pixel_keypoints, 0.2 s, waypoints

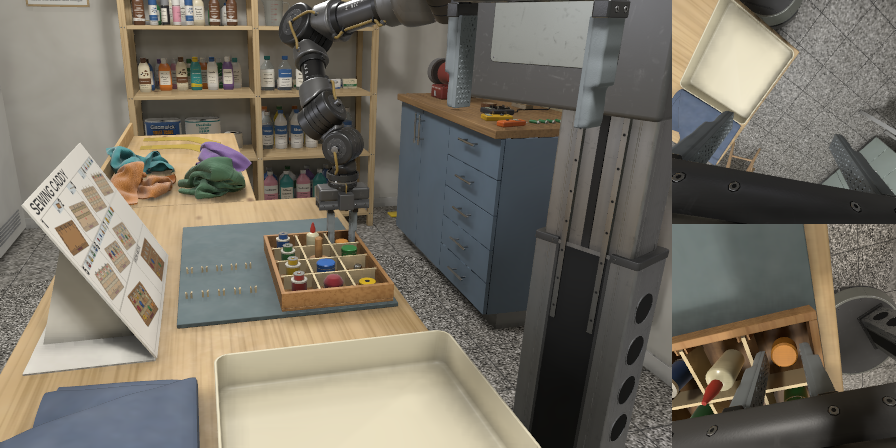R 12 30 1289, -1 94 34, 98 -6 21, 36. L 143 -97 451, -1 94 34, 60 27 -75, 110. Base. Camera 505, 1 -94 -34

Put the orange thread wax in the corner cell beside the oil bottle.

R505415489 L700102499 B500500500
